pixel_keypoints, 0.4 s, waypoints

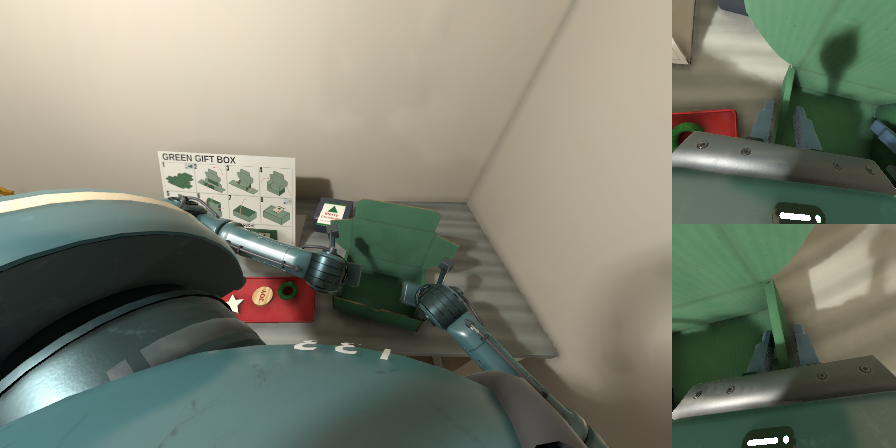R 221 187 602, 15 19 97, 96 20 -19, 28. L 16 124 600, 17 19 97, 96 18 -20, 28. Base. Head 36 45. Camera 1365, 0 -71 -71

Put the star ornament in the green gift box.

R601602393577589415597598414 L496561449514564459495558460 B500500500
